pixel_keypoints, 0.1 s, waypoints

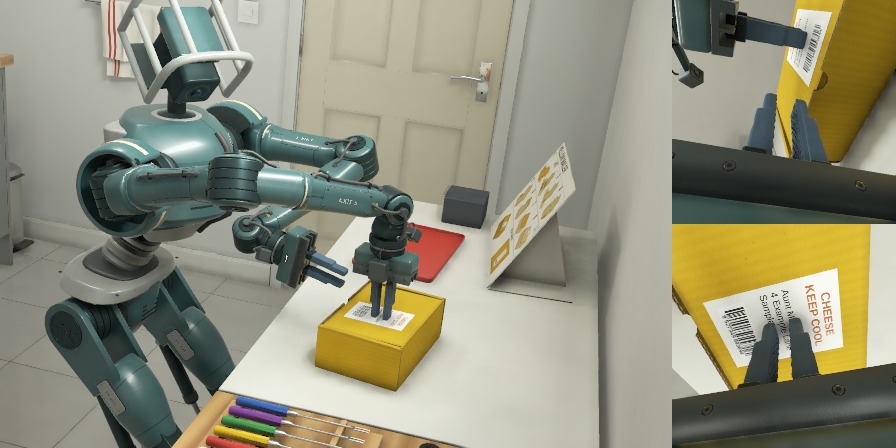R 84 162 1624, -7 94 34, 90 21 -38, 12. L 6 102 1697, 88 39 -29, -25 87 42, 16. Base. Camera 1609, 9 -93 -35

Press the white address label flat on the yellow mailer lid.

R550534499537621499550627500 L450540500500588500505565500 B500500500
